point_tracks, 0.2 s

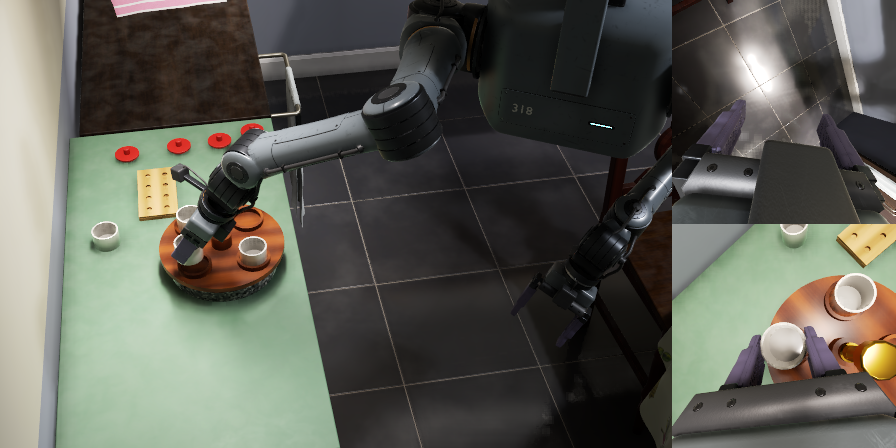R -270 38 1759, -48 51 71, 36 -63 69, 51. L 394 193 1865, -45 73 51, -81 -57 10, 94. Base. Camera 2193, 0 -74 -68
0: (212.6, 209.3, 1.673)
1: (178.2, 256.3, 1.735)
2: (196.3, 231.4, 1.784)
10: (574.2, 279.1, 1.803)
11: (514.0, 305.5, 1.870)
12: (563.1, 339.7, 1.859)
base: (0.000, 0.000, 0.000)

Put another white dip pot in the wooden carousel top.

0: (216.9, 213.5, 1.684)
1: (183.6, 259.0, 1.748)
2: (199.8, 236.1, 1.793)
10: (574.1, 279.2, 1.803)
11: (513.7, 305.5, 1.870)
12: (562.9, 339.8, 1.859)
